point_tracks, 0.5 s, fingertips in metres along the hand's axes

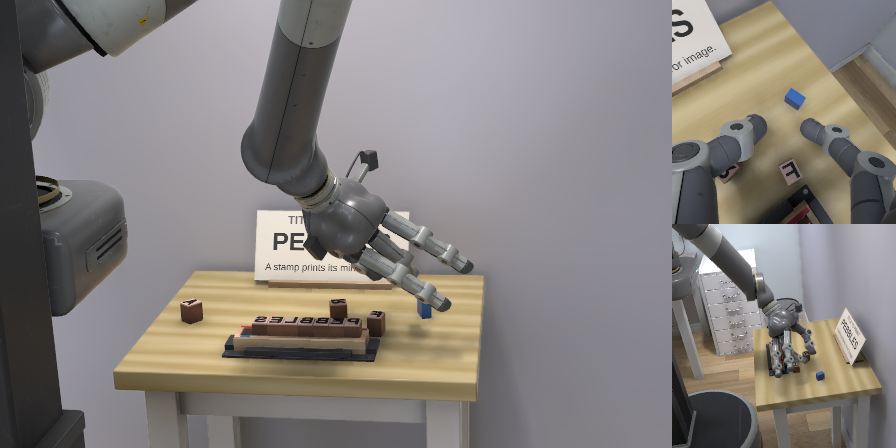R 71 67 1553, 51 59 63, 69 15 -70, 32, tips 0 -29 176, 30 126 155, 0 26 178, -30 126 155. Camera 587, -3 -96 -29
0: (342.8, 220.0, 1.478)
1: (372.9, 267.8, 1.572)
2: (400.1, 274.7, 1.535)
3 thumb: (0.000, -0.029, 0.176)
4 index: (0.030, 0.126, 0.155)
5 middle: (0.000, 0.026, 0.178)
6 ring: (-0.030, 0.126, 0.155)

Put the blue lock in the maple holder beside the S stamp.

0: (357.5, 213.1, 1.539)
1: (408.7, 265.3, 1.602)
2: (419.6, 275.2, 1.553)
